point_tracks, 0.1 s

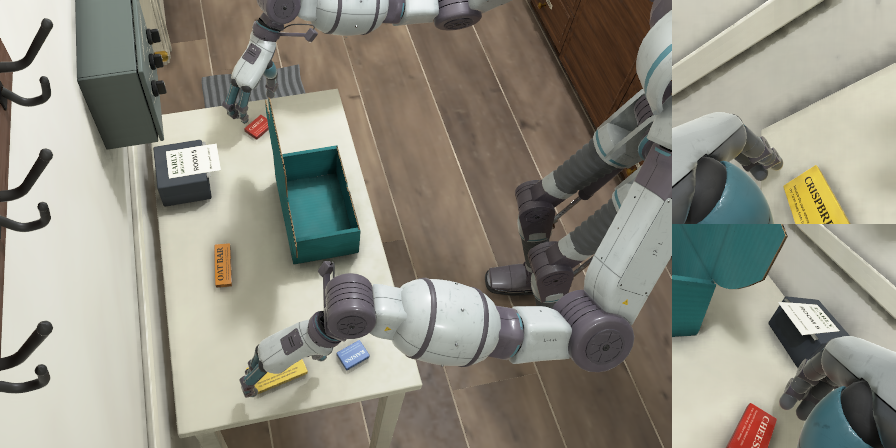R -191 -288 1676, -2 54 84, -65 63 -42, 77, tips 21 10 153, 30 107 155, 6 107 154. L -96 274 1325, -2 53 85, 92 -32 23, 119, tips 21 14 152, 30 -130 154, 6 -130 154. Base. Camera 1331, 1 -53 -85
0: (251.3, 66.3, 1.575)
1: (269.2, 91.4, 1.697)
2: (241.1, 114.1, 1.656)
3: (0.021, 0.010, 0.153)
4: (0.030, 0.107, 0.155)
5: (0.006, 0.107, 0.154)
10: (281.7, 343.2, 1.224)
11: (318.5, 354.3, 1.341)
12: (249.9, 381.5, 1.310)
13: (0.021, 0.014, 0.152)
14: (0.030, -0.130, 0.154)
15: (0.006, -0.130, 0.154)
base: (0.000, 0.000, 0.000)

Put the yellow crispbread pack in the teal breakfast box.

0: (251.6, 70.2, 1.576)
1: (269.6, 95.0, 1.697)
2: (241.3, 117.8, 1.657)
10: (279.1, 343.1, 1.229)
11: (315.8, 353.9, 1.347)
12: (247.7, 381.5, 1.315)
13: (0.021, 0.013, 0.152)
